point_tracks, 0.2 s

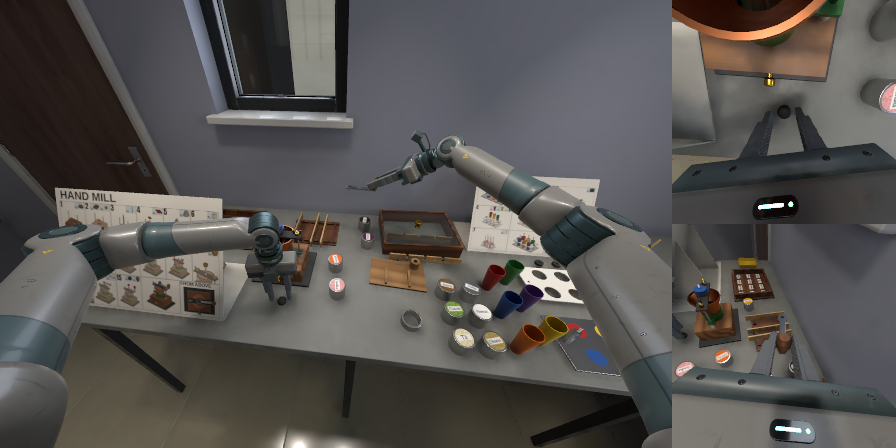R 131 -141 780, -72 21 66, 48 -54 69, 27. L -172 220 693, 0 79 62, 99 -6 8, 42. Base. Camera 638, 0 -79 -62
0: (404.5, 169.6, 0.700)
1: (370.1, 185.2, 0.763)
2: (375.0, 179.6, 0.796)
10: (272.9, 268.4, 0.619)
11: (289.5, 293.3, 0.695)
12: (269.3, 295.0, 0.690)
base: (0.000, 0.000, 0.000)

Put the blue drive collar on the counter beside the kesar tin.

0: (404.6, 169.6, 0.700)
1: (371.6, 183.5, 0.772)
2: (373.7, 181.1, 0.786)
10: (269.2, 253.6, 0.586)
11: (286.8, 283.2, 0.657)
12: (266.4, 281.4, 0.662)
